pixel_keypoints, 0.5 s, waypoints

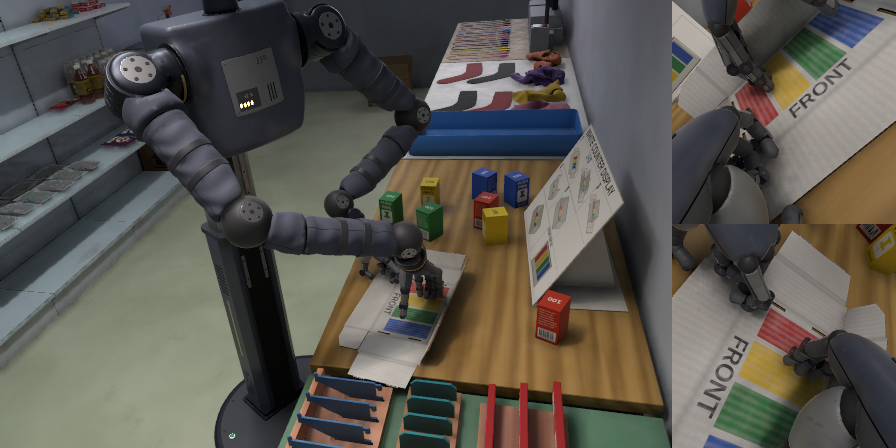R 174 177 1270, -1 93 37, 51 -31 80, 93, tips 15 -7 124, 21 101 125, 4 99 125, -13 102 122, -28 101 104. L 115 145 1400, 15 87 47, -83 -15 54, 28, tips 16 -16 107, 16 -76 107, 6 -43 75, -10 -40 66, -21 -39 59. Base. Camera 825, -12 -86 -49

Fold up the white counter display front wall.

R579555509561642501583613507t500500500i500500500m495513501r500500500l500500500 L537521503541582497559584492t500500500i500498502m500500500r500500500l500500501 B500500500
